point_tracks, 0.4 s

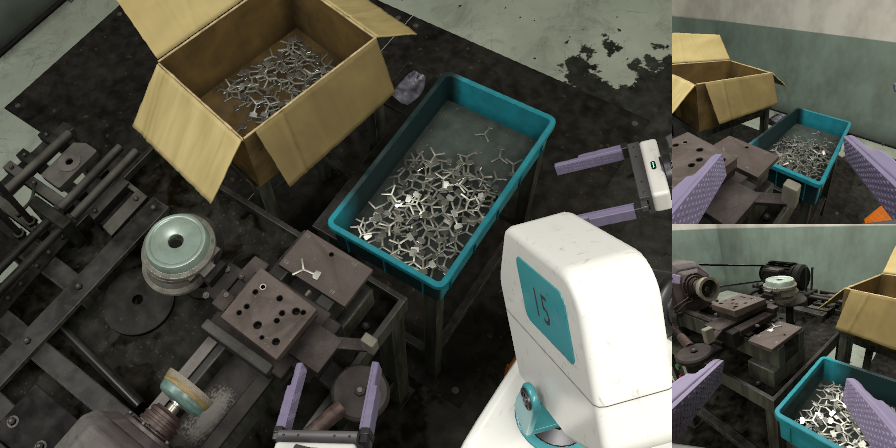R 415 -53 1349, -90 21 38, 9 -77 63, 122. L 2 241 1216, 20 -71 68, 93 -8 -35, 120. Camera 1534, -11 -50 -86
0: (635.3, 177.8, 1.303)
1: (569.7, 224.0, 1.304)
2: (561.1, 165.2, 1.393)
10: (321.1, 438.1, 1.135)
11: (377.5, 370.8, 1.191)
12: (297.1, 371.6, 1.240)

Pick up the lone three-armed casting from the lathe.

0: (590.7, 172.2, 1.320)
1: (531.5, 222.1, 1.324)
2: (518.3, 168.4, 1.401)
10: (329.4, 390.3, 1.138)
11: (376.7, 332.9, 1.222)
12: (303.5, 343.9, 1.256)
